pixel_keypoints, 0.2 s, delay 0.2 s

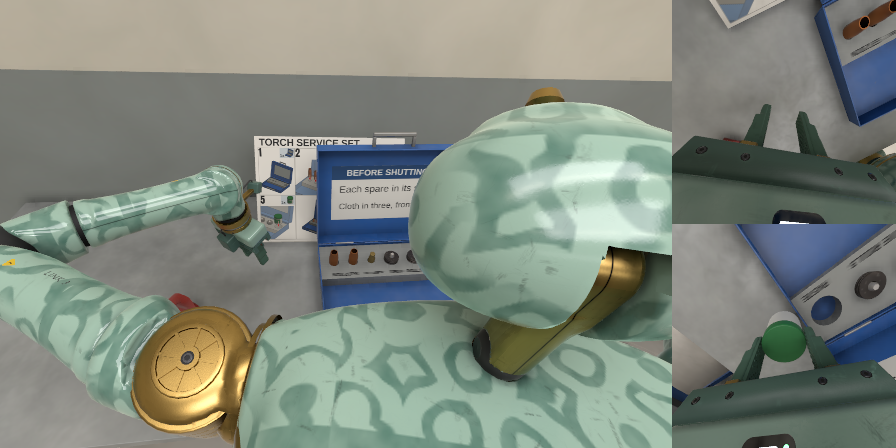R 367 52 807, -4 73 69, -95 -23 19, 54. L -181 69 706, 12 61 78, 83 37 -41, 36. Base. Camera 688, 5 -73 -69

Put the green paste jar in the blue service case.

R624471533622525535598519525 L349514478381572478362557474 B500500500
